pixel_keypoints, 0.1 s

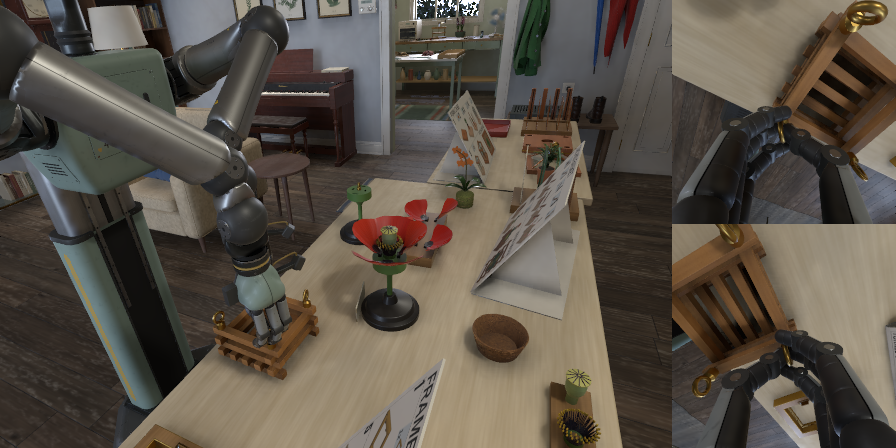R -125 198 707, 7 88 48, 67 31 -67, 0, tips 0 -2 143, 23 -1 145, 0 12 146, -23 0 145. L -172 122 851, 7 87 49, -2 49 -87, 0, tips 0 5 143, 23 -1 144, 0 -9 147, -23 3 144. Base. Camera 607, -7 -88 -48

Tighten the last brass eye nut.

R419581500428656501434665501t500503499i500499500m500496499r500499500 L410512502416586502423579499t500493496m500510496r500500500 B500500500
